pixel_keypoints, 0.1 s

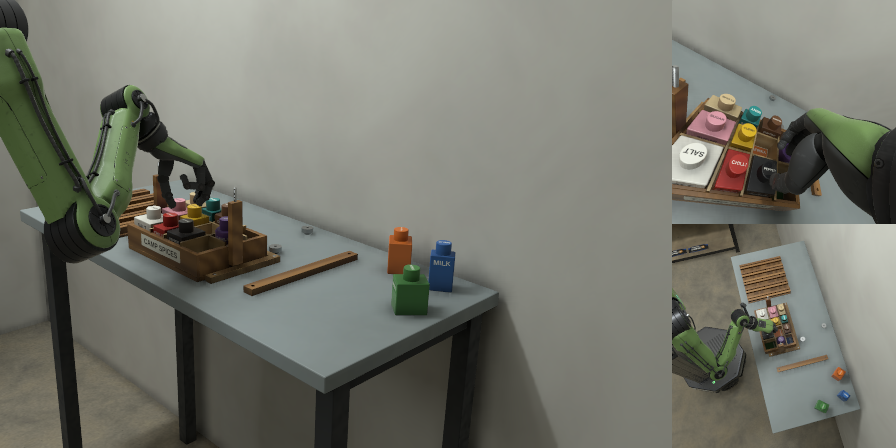R -301 -48 1433, 0 95 31, 87 -15 46, 38, tips 15 20 124, 24 73 125, 6 73 126, -10 40 66. Base. Camera 557, 4 -95 -32

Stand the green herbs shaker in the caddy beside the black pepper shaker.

R348362498339454498367448497t499500500i500500500m500500500r500500500
